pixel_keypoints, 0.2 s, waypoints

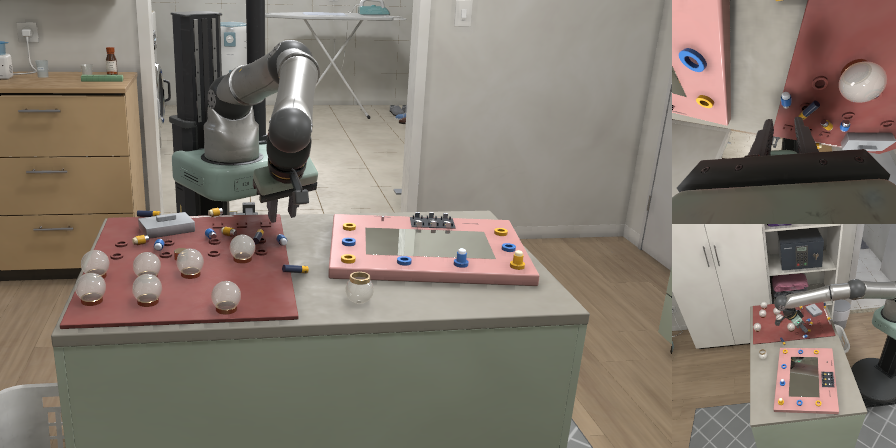R -105 -22 1424, -12 62 77, -91 24 -33, 30. Base. Camera 563, 3 -94 -35

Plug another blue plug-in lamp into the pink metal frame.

R450422501 B500500500
